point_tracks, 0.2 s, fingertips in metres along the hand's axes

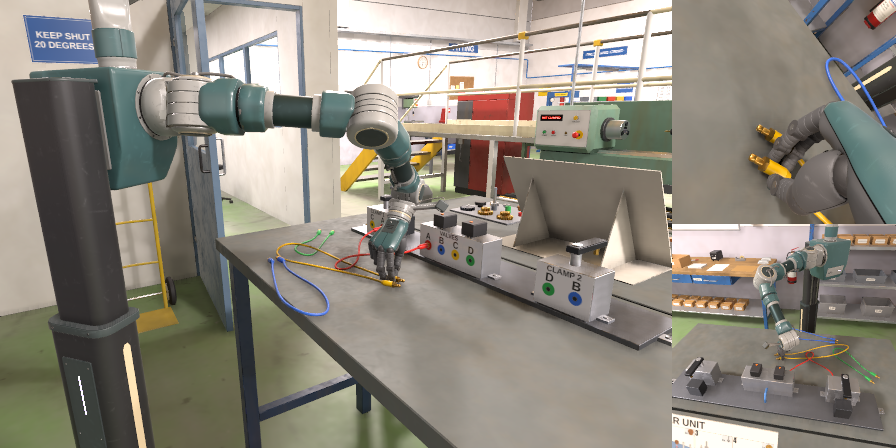R 138 127 1064, 3 96 27, -61 23 -76, 8, tips 15 36 124, 25 58 125, 7 59 125, -10 40 59, -21 40 53. Base. Camera 415, -2 -97 -26
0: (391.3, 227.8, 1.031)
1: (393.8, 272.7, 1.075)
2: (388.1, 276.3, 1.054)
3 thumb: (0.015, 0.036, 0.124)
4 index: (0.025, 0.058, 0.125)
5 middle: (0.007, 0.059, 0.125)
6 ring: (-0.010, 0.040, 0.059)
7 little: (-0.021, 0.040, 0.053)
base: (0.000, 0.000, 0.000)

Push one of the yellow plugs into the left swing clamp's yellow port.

0: (387.3, 218.4, 1.021)
1: (390.1, 264.7, 1.060)
2: (386.0, 267.3, 1.045)
3 thumb: (0.018, 0.062, 0.112)
4 index: (0.022, 0.046, 0.120)
5 middle: (0.006, 0.048, 0.120)
6 ring: (-0.010, 0.041, 0.057)
7 little: (-0.021, 0.041, 0.052)
